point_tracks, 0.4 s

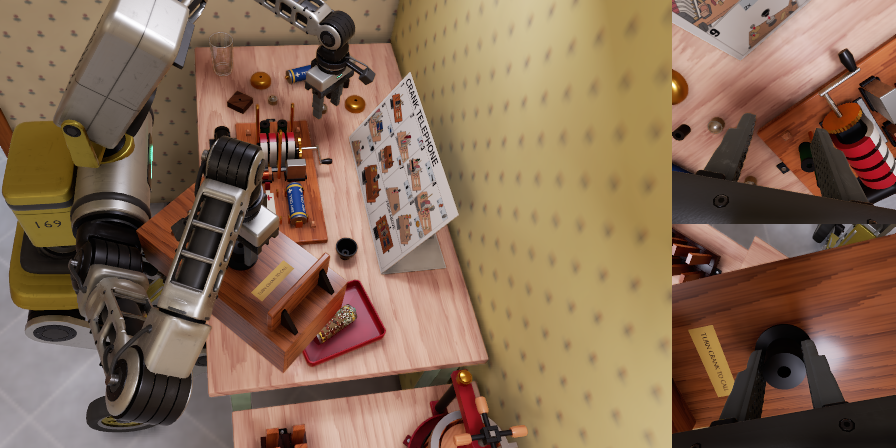R -148 40 911, -11 55 83, -80 -55 26, 32. L -22 -270 1346, -11 56 82, -65 59 -48, 51. Base. Camera 1844, 10 -55 -83
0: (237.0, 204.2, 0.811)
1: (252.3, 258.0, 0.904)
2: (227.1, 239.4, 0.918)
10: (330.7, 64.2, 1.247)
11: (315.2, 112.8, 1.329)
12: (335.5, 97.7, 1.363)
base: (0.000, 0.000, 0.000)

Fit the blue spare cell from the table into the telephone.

0: (236.5, 202.0, 0.809)
1: (244.3, 250.6, 0.905)
2: (234.3, 243.3, 0.911)
10: (319.3, 41.1, 1.311)
11: (310.8, 91.5, 1.389)
12: (319.6, 72.6, 1.429)
